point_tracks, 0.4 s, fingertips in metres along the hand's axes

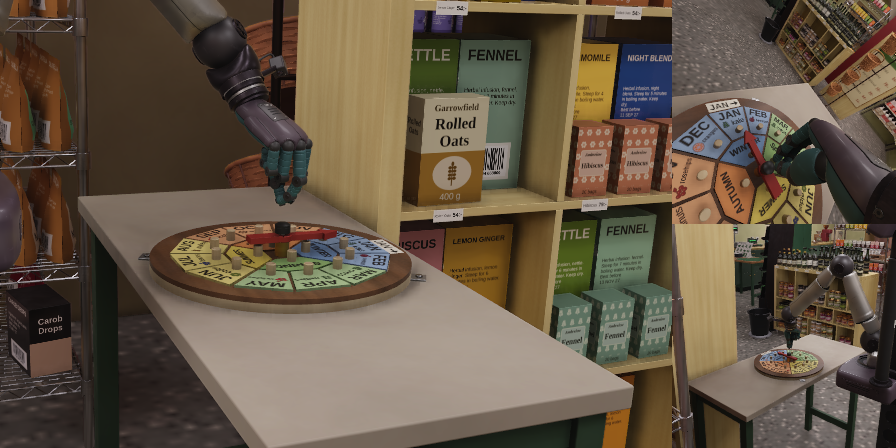R -74 -41 1395, -4 96 26, 81 19 -56, 0, tips 15 42 124, 23 50 125, 6 50 125, -10 43 57, -22 42 52. Base. Camera 437, 5 -96 -26
0: (285.8, 110.3, 1.364)
1: (277.8, 192.8, 1.400)
2: (288.8, 195.2, 1.389)
3 thumb: (0.015, 0.042, 0.124)
4 index: (0.023, 0.050, 0.125)
5 middle: (0.006, 0.050, 0.125)
6 ring: (-0.010, 0.043, 0.057)
7 little: (-0.022, 0.042, 0.052)
base: (0.000, 0.000, 0.000)

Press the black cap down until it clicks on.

0: (284.1, 106.5, 1.361)
1: (270.3, 188.0, 1.404)
2: (293.1, 192.9, 1.381)
3 thumb: (0.015, 0.020, 0.128)
4 index: (0.026, 0.074, 0.130)
5 middle: (0.007, 0.074, 0.130)
6 ring: (-0.010, 0.042, 0.061)
7 little: (-0.021, 0.041, 0.056)
